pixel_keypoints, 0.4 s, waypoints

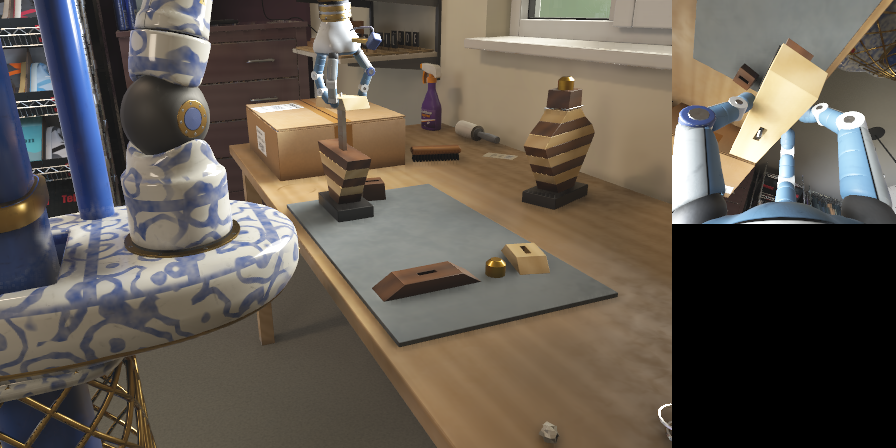R 8 -247 1136, 6 90 44, -94 19 -27, 45, tips 0 -44 146, 17 17 143, -18 16 143. Base. Camera 431, -4 -93 -36

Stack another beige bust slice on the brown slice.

R500244507515333507491339510t500521495i494488496m507489495 B500500500
